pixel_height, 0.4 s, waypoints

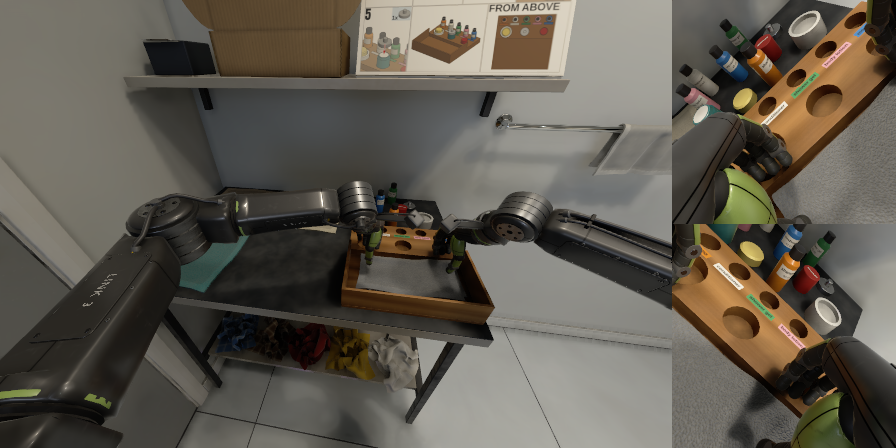R 269 397 404, -4 100 -1, -6 0 100, 47, tips 15 16 124, 21 77 125, 4 77 125, -13 78 122, -28 80 109. L 93 395 429, 4 100 -2, -35 -1 -94, 47, tips 15 -16 124, 21 -77 125, 4 -78 125, -12 -78 121, -28 -80 109. Base. Head 8 35. Camera 445, 0 58 81, 100 0 0

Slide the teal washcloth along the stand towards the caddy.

R451242111500500500499t500500500i500500500m500500500r500500500l500500500 L374235112500500500499t500500500i500500500m500500500r500500500l500500501 B500500500 E500501
